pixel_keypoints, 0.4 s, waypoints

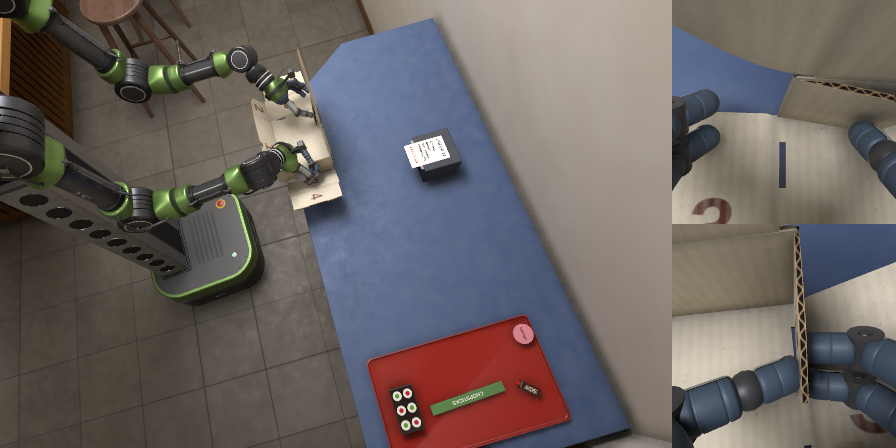R -61 -182 1250, 72 7 69, 25 90 -36, 0, tips 0 2 124, 12 17 128, -12 16 129. L -96 -392 1323, 73 13 67, 21 89 -40, 76, tips 0 48 145, 12 -45 147, -12 -46 147. Base. Camera 1137, -9 -34 -93

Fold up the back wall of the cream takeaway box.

R448401506477406507480418505t500509494i500490496m500487494 L426285471461327471456288475t500502500i500501500m500500500 B501500500
